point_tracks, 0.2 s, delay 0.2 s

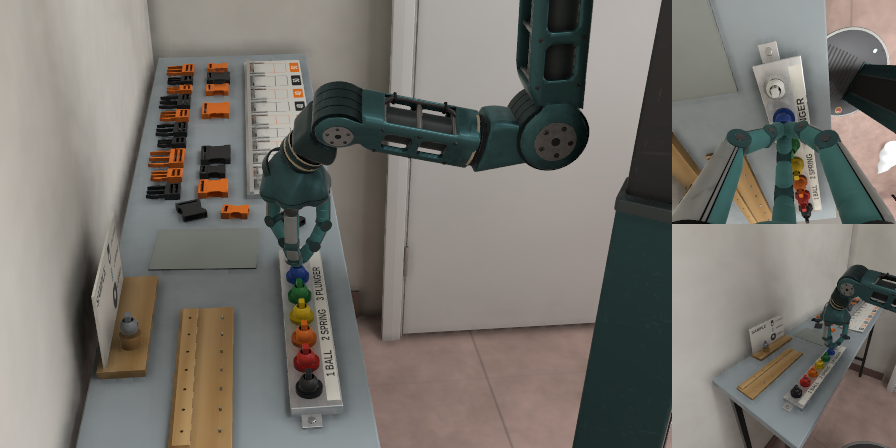R -55 41 1264, -1 86 51, 80 31 -51, 0, tips 0 -7 152, 6 4 153, -7 4 153. Base. Camera 738, 0 -86 -51
0: (294.8, 176.9, 1.202)
1: (290.6, 250.1, 1.269)
2: (301.7, 254.8, 1.259)
3: (0.000, -0.007, 0.152)
4: (0.006, 0.004, 0.153)
5: (-0.007, 0.004, 0.153)
base: (0.000, 0.000, 0.000)

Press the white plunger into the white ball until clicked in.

0: (293.0, 166.4, 1.208)
1: (289.1, 239.9, 1.275)
2: (300.1, 244.4, 1.265)
3: (0.000, 0.004, 0.147)
4: (-0.008, -0.004, 0.145)
5: (0.005, -0.003, 0.146)
